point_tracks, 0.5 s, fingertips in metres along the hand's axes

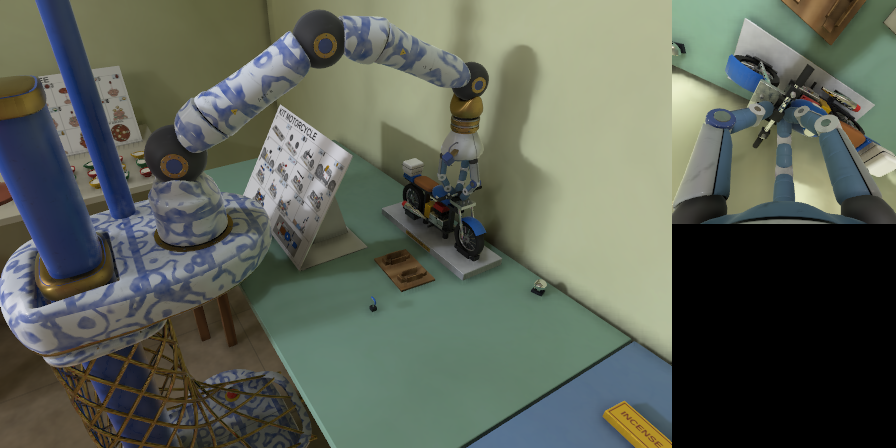R 283 -78 1044, 4 85 53, -47 -45 76, 8, tips 0 -22 146, 6 4 146, -6 4 146. Base. Camera 674, -3 -84 -54
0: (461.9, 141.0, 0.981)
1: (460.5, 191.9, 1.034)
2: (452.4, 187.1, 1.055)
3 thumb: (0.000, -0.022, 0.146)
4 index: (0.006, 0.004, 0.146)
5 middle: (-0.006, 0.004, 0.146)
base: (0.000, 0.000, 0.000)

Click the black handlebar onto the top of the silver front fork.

0: (461.7, 141.3, 0.981)
1: (461.7, 193.0, 1.031)
2: (451.0, 186.7, 1.059)
3 thumb: (0.000, -0.026, 0.147)
4 index: (0.011, 0.004, 0.146)
5 middle: (-0.010, 0.006, 0.146)
